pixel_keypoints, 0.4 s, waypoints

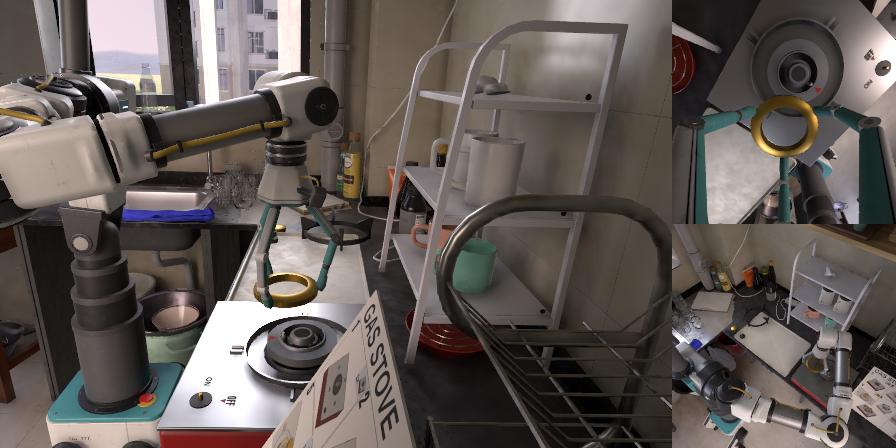R -80 100 700, -3 94 34, -99 1 -14, 96, tips 0 -53 199, 47 28 199, -48 28 199. Base. Camera 465, 3 -95 -32

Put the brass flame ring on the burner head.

R466526392501638396431642398t500528496i467479494m535475493 B500500500
